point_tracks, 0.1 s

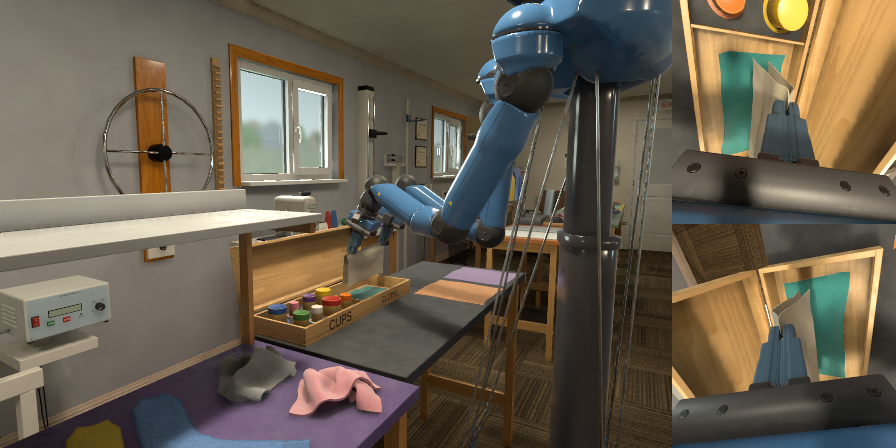R 168 63 1619, -34 88 33, 76 46 -46, 2. L 53 83 1454, -33 88 34, -76 -46 46, 2. Base. Camera 441, -1 -99 -12
0: (394.0, 211.0, 1.580)
1: (378.9, 239.0, 1.625)
2: (383.9, 242.0, 1.614)
10: (364.4, 215.9, 1.414)
11: (348.7, 246.9, 1.459)
12: (354.0, 250.2, 1.449)
base: (0.000, 0.000, 0.000)

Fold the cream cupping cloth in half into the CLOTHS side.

0: (388.7, 212.3, 1.592)
1: (373.9, 240.0, 1.637)
2: (378.3, 242.7, 1.628)
10: (358.5, 217.3, 1.426)
11: (343.1, 248.0, 1.472)
12: (347.8, 251.0, 1.462)
